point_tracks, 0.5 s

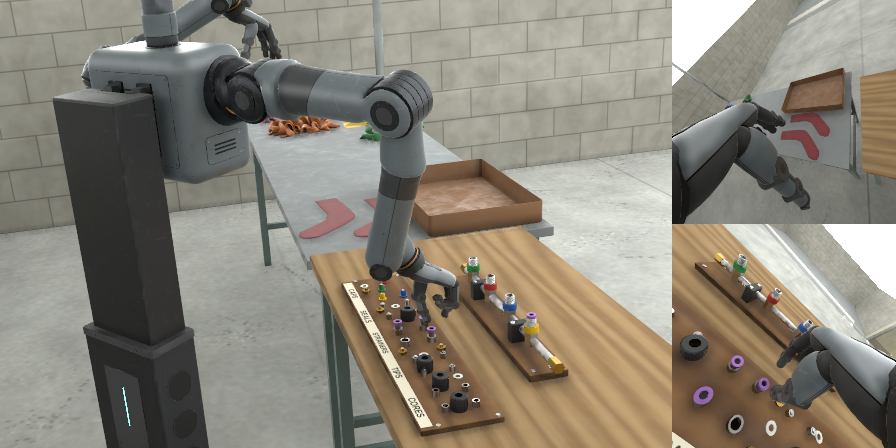R 210 187 1742, 8 94 33, 95 -18 26, 15, tips 17 24 124, 25 68 125, 6 44 74, -13 40 67. L -196 -429 2168, 7 94 33, -61 30 -73, 96, tips 17 13 122, 29 -106 123, 6 -107 125, -18 -107 121. Base. Camera 841, -7 -94 -34
0: (433.5, 259.6, 1.703)
1: (428.5, 315.1, 1.738)
2: (443.9, 311.6, 1.747)
3: (0.017, 0.024, 0.124)
4: (0.025, 0.068, 0.125)
5: (0.006, 0.044, 0.074)
6: (-0.013, 0.040, 0.067)
10: (254.3, 8.9, 2.128)
11: (243.5, 60.3, 2.126)
12: (273.9, 53.1, 2.210)
13: (0.017, 0.013, 0.122)
14: (0.029, -0.106, 0.123)
15: (0.006, -0.107, 0.125)
16: (-0.018, -0.107, 0.121)
base: (0.000, 0.000, 0.000)

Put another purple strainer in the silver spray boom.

0: (428.8, 263.6, 1.710)
1: (423.6, 318.7, 1.745)
2: (438.9, 315.2, 1.754)
3: (0.017, 0.025, 0.124)
4: (0.026, 0.069, 0.125)
5: (0.006, 0.044, 0.075)
6: (-0.013, 0.040, 0.066)
10: (254.5, 8.6, 2.128)
11: (243.7, 60.0, 2.125)
12: (274.1, 52.8, 2.210)
